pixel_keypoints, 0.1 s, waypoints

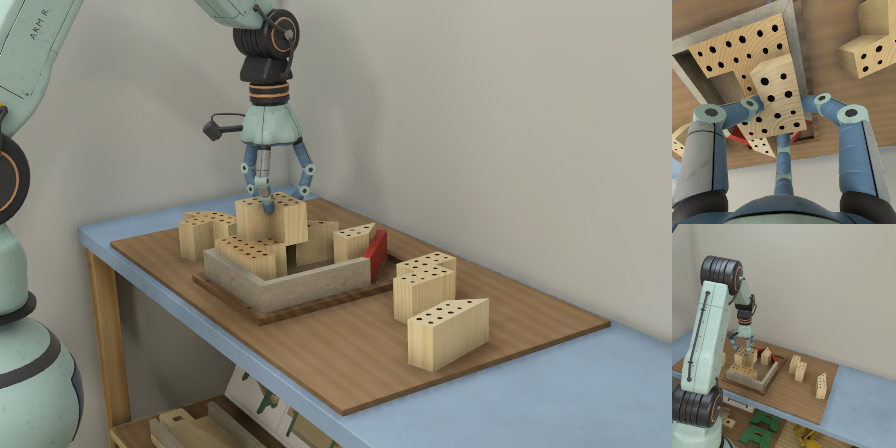R -93 -38 1589, 3 96 29, 23 -29 93, 43, tips 0 -31 146, 25 14 145, -25 14 146. Base. Camera 576, -4 -95 -31

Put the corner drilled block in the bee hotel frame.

R434354501434476506443462497t500516494i482488491m517489492 B500500500
